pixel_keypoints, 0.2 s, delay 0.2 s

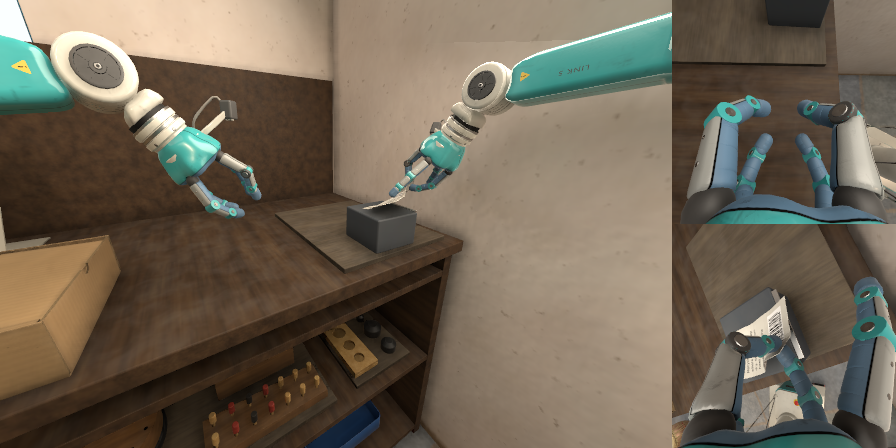R 171 -80 533, -39 65 66, 60 72 -35, 0, tips 0 -12 121, 82 0 118, 0 -3 118, -84 0 117. L -156 -40 402, 54 60 59, 84 -33 -44, 40, tips 0 27 123, 26 0 123, 0 -26 123, -26 0 123. Base. Head -5 21. Camera 248, 0 -94 -35

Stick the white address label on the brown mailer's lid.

R610344441566416454573425455t500507497i494500503m500492495r507500504 L340377501420451498394473503t500500500i500500500m500500500r499500501 B500500500
